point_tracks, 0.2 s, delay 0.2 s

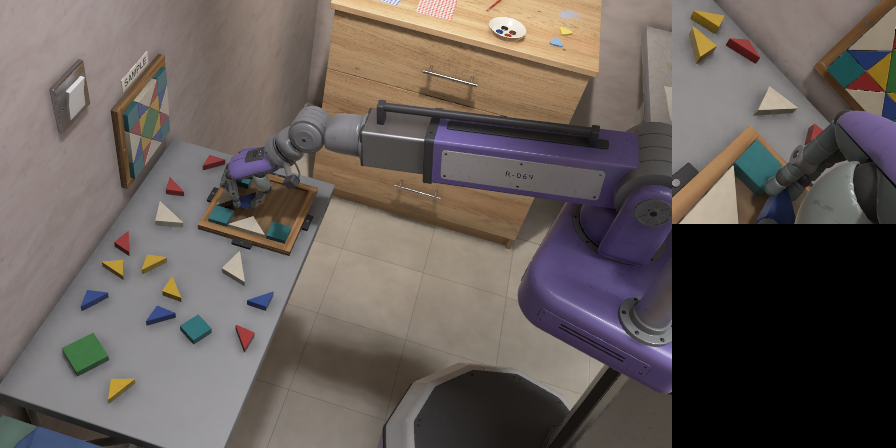R -181 -47 1406, -12 65 75, -98 -18 0, 20, tips 15 29 122, 23 61 122, 6 67 123, -8 28 64, -17 31 57. Base. Camera 1071, 12 -67 -73
0: (245.3, 155.5, 1.317)
1: (253.5, 201.3, 1.406)
2: (233.7, 197.6, 1.406)
3: (0.015, 0.029, 0.122)
4: (0.023, 0.061, 0.122)
5: (0.006, 0.067, 0.123)
6: (-0.008, 0.028, 0.064)
7: (-0.017, 0.031, 0.057)
base: (0.000, 0.000, 0.000)

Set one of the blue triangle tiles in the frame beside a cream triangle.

0: (251.4, 153.8, 1.330)
1: (255.6, 198.2, 1.420)
2: (243.6, 195.9, 1.420)
3: (0.015, 0.042, 0.118)
4: (0.022, 0.057, 0.122)
5: (0.006, 0.057, 0.119)
6: (-0.008, 0.028, 0.063)
7: (-0.016, 0.030, 0.058)
